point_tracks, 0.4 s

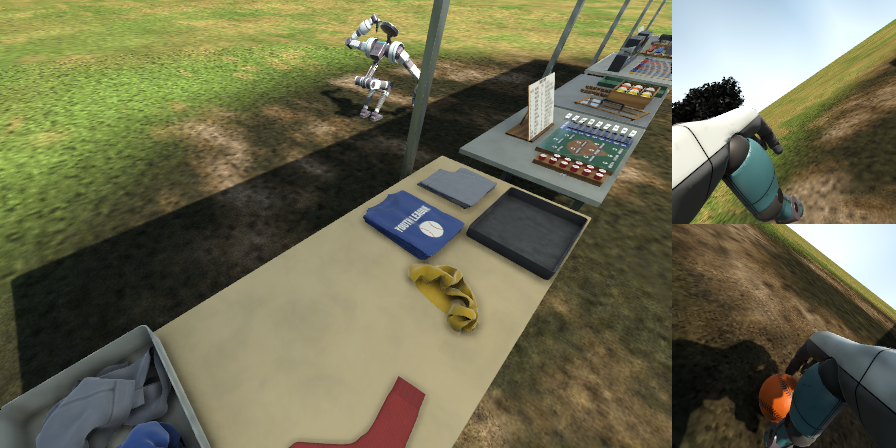R 1190 -1836 4342, 0 74 68, 20 -66 72, 57, tips 21 5 153, 21 111 155, 9 54 92. L 596 -2798 4009, 12 32 94, -25 93 -28, 50, tips 21 -10 153, 21 -106 154, 9 -54 93. Base. Camera 1615, 1 -74 -68
0: (413.2, 96.6, 4.261)
1: (411.7, 105.5, 4.315)
2: (411.7, 103.7, 4.370)
3: (0.021, 0.005, 0.153)
4: (0.021, 0.111, 0.155)
5: (0.009, 0.054, 0.092)
10: (376.8, 19.2, 3.896)
11: (376.1, 29.4, 3.999)
12: (377.1, 25.8, 4.019)
13: (0.021, -0.010, 0.153)
14: (0.021, -0.106, 0.154)
15: (0.009, -0.054, 0.093)
base: (0.000, 0.000, 0.000)

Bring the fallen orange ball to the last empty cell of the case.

0: (413.2, 96.6, 4.262)
1: (411.7, 105.5, 4.318)
2: (411.7, 103.9, 4.367)
3: (0.021, 0.012, 0.153)
4: (0.021, 0.103, 0.155)
5: (0.009, 0.054, 0.093)
10: (376.8, 19.2, 3.897)
11: (376.1, 29.4, 4.000)
12: (377.1, 25.8, 4.019)
